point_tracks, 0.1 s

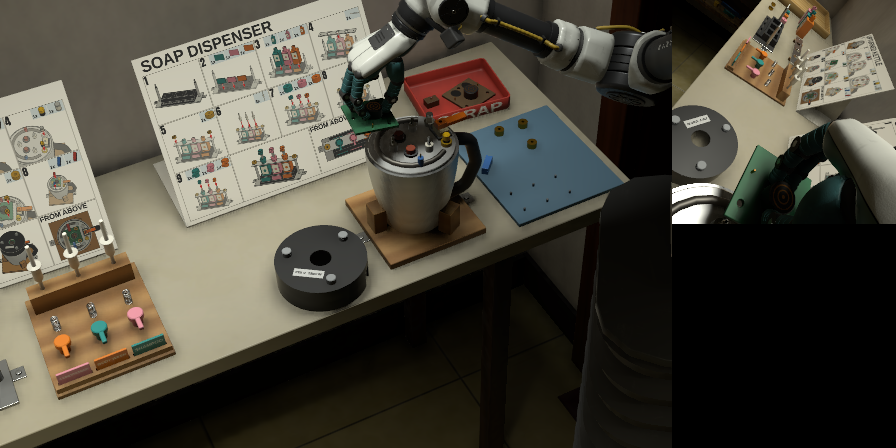R 60 -183 1758, 0 73 69, -96 20 -21, 20, tips 15 29 124, 24 64 125, 7 65 125, -10 43 56, -22 42 51. Base. Camera 2150, -7 -71 -70
0: (375.2, 42.3, 1.675)
1: (385.4, 104.1, 1.762)
2: (361.2, 108.6, 1.754)
3: (0.015, 0.029, 0.124)
4: (0.024, 0.064, 0.125)
5: (0.007, 0.065, 0.125)
6: (-0.010, 0.043, 0.056)
7: (-0.022, 0.042, 0.051)
base: (0.000, 0.000, 0.000)

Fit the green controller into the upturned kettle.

0: (395.8, 47.3, 1.679)
1: (404.1, 108.3, 1.765)
2: (389.7, 112.6, 1.759)
3: (0.017, 0.049, 0.118)
4: (0.022, 0.054, 0.122)
5: (0.006, 0.055, 0.121)
6: (-0.011, 0.043, 0.056)
7: (-0.021, 0.041, 0.051)
